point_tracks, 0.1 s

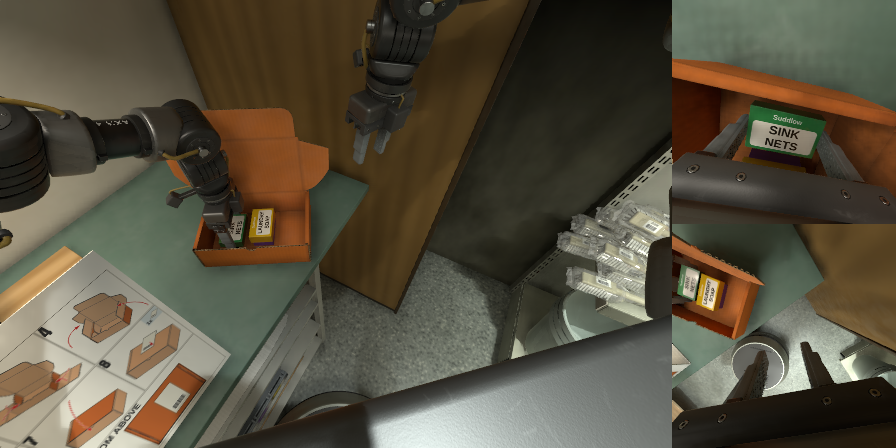R 64 -139 557, -11 56 82, 78 -47 42, 43. L -252 11 719, 0 61 80, -6 -79 61, 85. Base. Camera 1388, 0 -60 -80
0: (384.0, 91.4, 0.459)
1: (356.0, 156.2, 0.544)
2: (380.3, 144.2, 0.571)
10: (216.5, 194.0, 0.624)
11: (235.6, 211.0, 0.751)
12: (229.1, 245.4, 0.687)
base: (0.000, 0.000, 0.000)

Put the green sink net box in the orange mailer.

0: (384.3, 91.4, 0.458)
1: (356.2, 156.4, 0.543)
2: (380.5, 144.3, 0.570)
10: (217.2, 196.4, 0.628)
11: (235.8, 214.3, 0.753)
12: (230.0, 245.2, 0.696)
